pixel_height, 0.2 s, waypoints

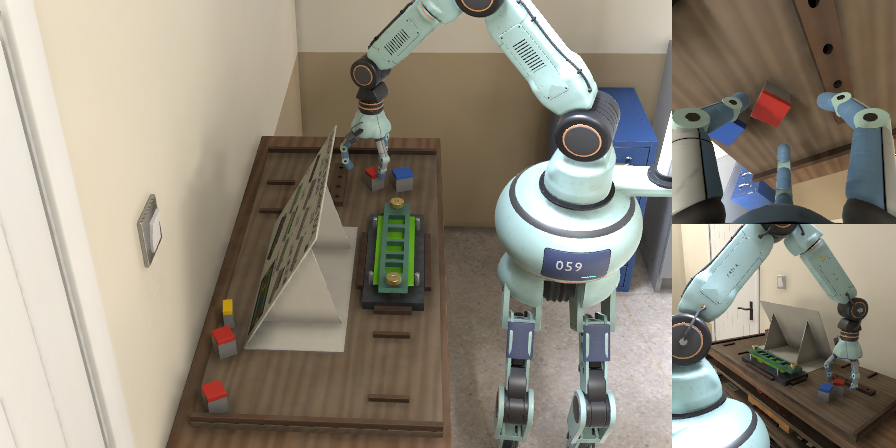R 52 1096 1868, -1 100 1, -46 -1 89, 85, tips 0 -51 146, 43 25 147, -43 25 146. Base. Camera 1165, -2 56 83, 100 3 0

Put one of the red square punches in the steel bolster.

R369168056500500500501t500500500i500501500m499500500 B500500500
